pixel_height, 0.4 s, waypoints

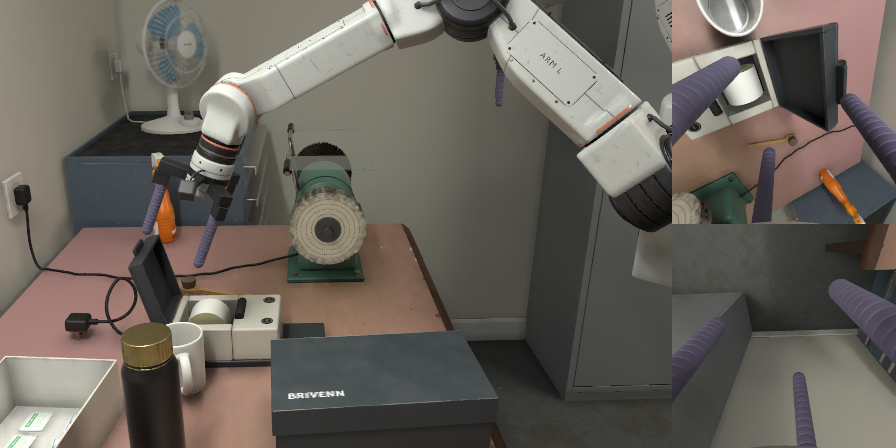R 459 268 1691, 0 100 0, -67 0 -74, 116. L -251 398 1004, -37 93 -2, -93 -37 -4, 114. Camera 605, 0 34 94, 100 0 0

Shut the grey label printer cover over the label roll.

R510098336 L160260173500500500502
